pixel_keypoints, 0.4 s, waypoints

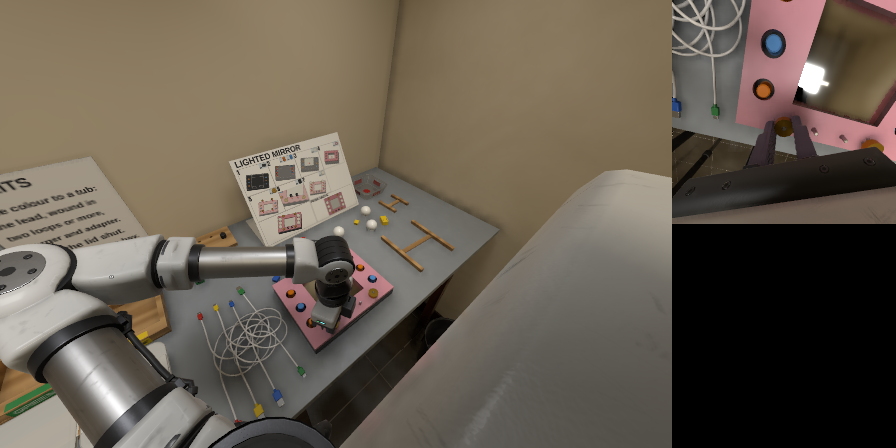R -6 230 538, 0 76 65, 39 -60 70, 23. Base. Head -38 40. Camera 574, 0 -76 -65

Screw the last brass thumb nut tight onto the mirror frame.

R496602500490649521503642480 B500500500
